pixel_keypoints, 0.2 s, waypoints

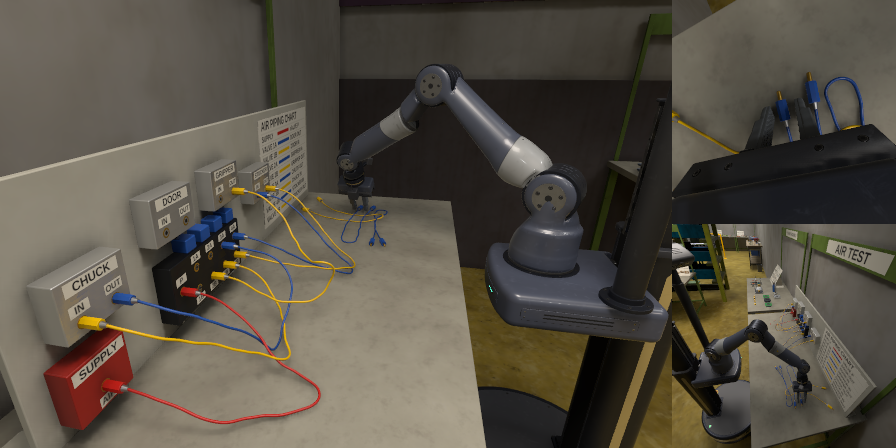R 83 -61 1365, 19 64 75, 93 12 -34, 29. Base. Camera 458, 0 -93 -37

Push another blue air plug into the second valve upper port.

R518434500520472497526472503 B500500500
